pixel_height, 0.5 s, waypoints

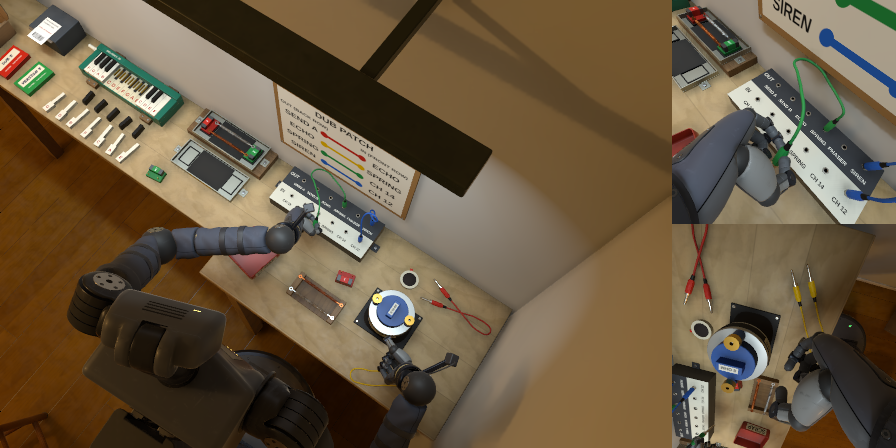R 156 1475 262, -44 42 80, 25 91 -34, 12, tips 17 27 106, 17 66 108, 7 43 74, -10 40 66, -21 40 59. L -21 1546 605, 65 76 5, 44 -32 -84, 0, tips 18 -36 105, 19 -57 107, 7 -45 63, -10 -42 56, -22 -42 51. Base. Camera 1647, 2 93 37, 100 -2 0

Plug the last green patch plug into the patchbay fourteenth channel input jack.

R386342172500500500501t499500500i500500500m500500500r500500500l500500500 L340224146549505477499t501486492i502515491m500500500r500501501l500500500 B500500500
